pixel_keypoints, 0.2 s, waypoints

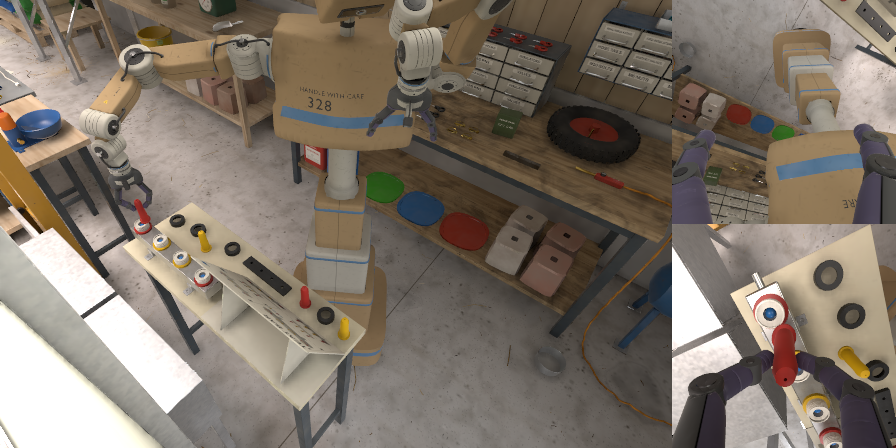R -635 -58 1282, -1 68 73, 91 -29 29, 17, tips 0 -17 145, 0 17 146. L 155 -212 937, 1 46 89, -99 -9 6, 126, tips 0 75 146, 0 -74 147. Base. Camera 1962, 2 -68 -73

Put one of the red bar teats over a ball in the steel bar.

R283429510294472511301469508t500507497i500489496 L572308500 B500500500
